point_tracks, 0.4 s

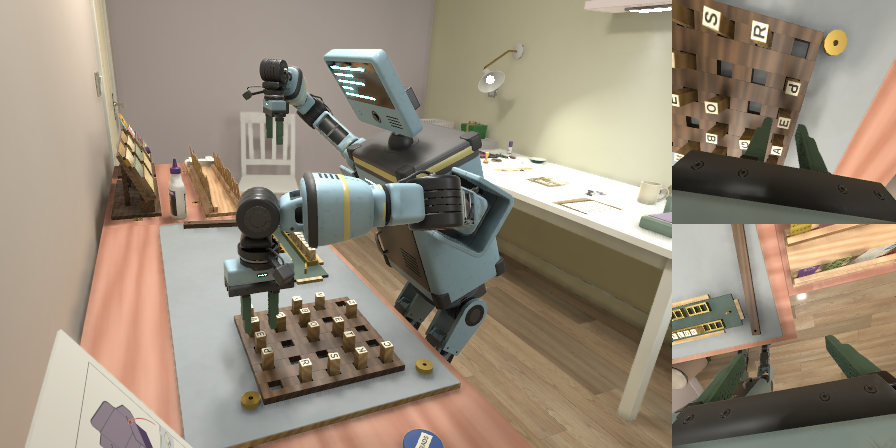R -202 -283 1471, -4 94 35, -39 -33 86, 110. L -135 176 798, -4 94 34, -92 9 -37, 33. Base. Camera 1509, 4 -94 -35
0: (273.2, 98.8, 1.430)
1: (278.9, 140.1, 1.415)
2: (268.2, 133.4, 1.527)
10: (258.1, 260.6, 0.756)
11: (244.1, 324.6, 0.788)
12: (273.7, 319.3, 0.808)
base: (0.000, 0.000, 0.000)

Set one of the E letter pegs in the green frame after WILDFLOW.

0: (273.3, 98.7, 1.430)
1: (279.0, 140.0, 1.415)
2: (268.3, 133.3, 1.527)
10: (258.9, 267.0, 0.761)
11: (244.7, 330.5, 0.792)
12: (274.2, 325.2, 0.812)
